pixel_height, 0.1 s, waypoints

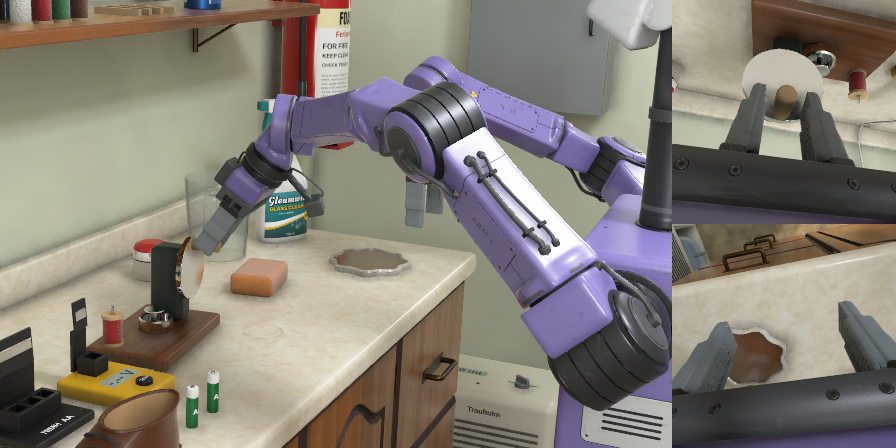R 163 429 1782, 0 100 0, -38 0 -92, 94. L -157 418 1520, -54 83 14, -26 0 -97, 34. Camera 561, 1 25 97, 100 -4 0

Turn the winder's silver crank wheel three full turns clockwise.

R424212132 L210241141500500500500
